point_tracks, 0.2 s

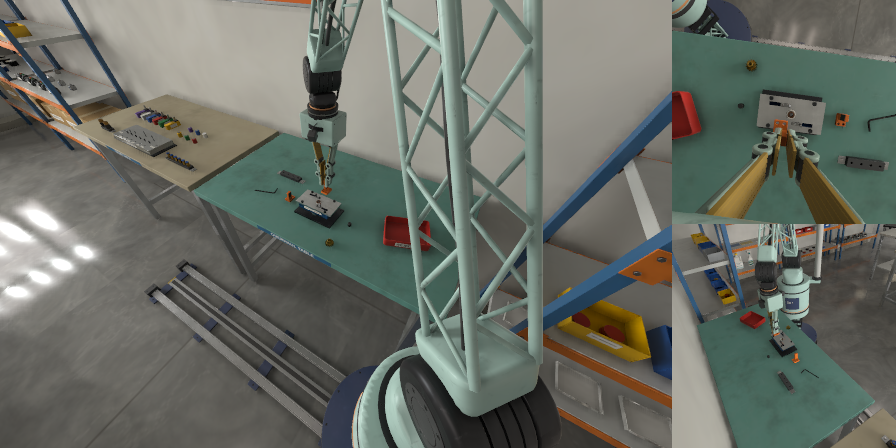R -38 -164 879, 0 67 74, -85 -39 35, 10. Base. Head -21 48. Camera 686, 0 -67 -74
0: (323.5, 148.4, 0.790)
1: (328.0, 179.4, 0.873)
2: (321.1, 176.7, 0.884)
base: (0.000, 0.000, 0.000)
head: (-0.359, 0.834)

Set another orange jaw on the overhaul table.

0: (333.3, 149.1, 0.831)
1: (336.6, 178.4, 0.915)
2: (330.5, 176.1, 0.925)
